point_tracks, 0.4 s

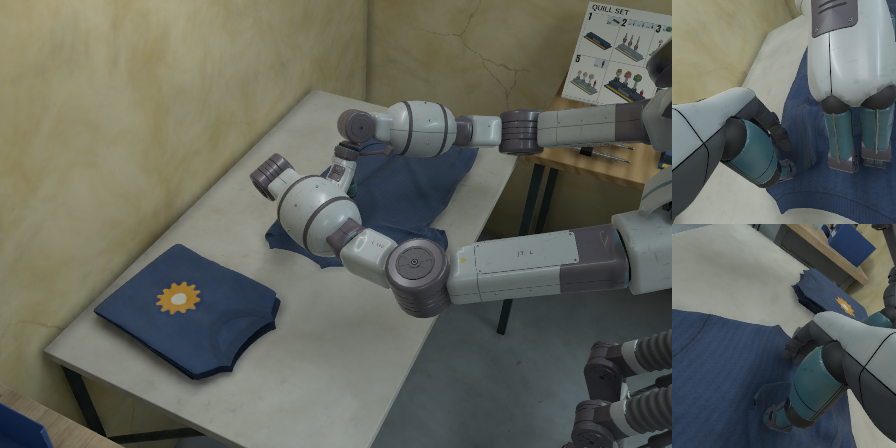R 5 -6 1753, 0 76 66, -55 55 -63, 80, tips 21 8 153, 30 108 155, 6 108 154. L -123 -15 1740, 1 75 66, 7 66 -75, 15, tips 21 -40 154, 30 -76 155, 6 -76 154. Base. Camera 1989, -1 -75 -66
0: (336.8, 184.0, 1.675)
1: (347.3, 210.4, 1.785)
2: (326.1, 231.5, 1.722)
3: (0.021, 0.008, 0.153)
4: (0.030, 0.108, 0.155)
5: (0.006, 0.108, 0.154)
10: (284.4, 180.2, 1.661)
11: (287.2, 221.7, 1.727)
12: (286.9, 212.8, 1.753)
13: (0.021, -0.040, 0.154)
14: (0.030, -0.076, 0.155)
15: (0.006, -0.076, 0.154)
base: (0.000, 0.000, 0.000)

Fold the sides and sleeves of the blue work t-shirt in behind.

0: (337.0, 185.6, 1.677)
1: (347.4, 211.9, 1.787)
2: (326.1, 233.0, 1.724)
5: (0.006, 0.109, 0.154)
10: (284.5, 181.3, 1.663)
11: (287.2, 222.8, 1.729)
12: (286.9, 213.8, 1.755)
13: (0.021, -0.040, 0.153)
15: (0.006, -0.075, 0.154)
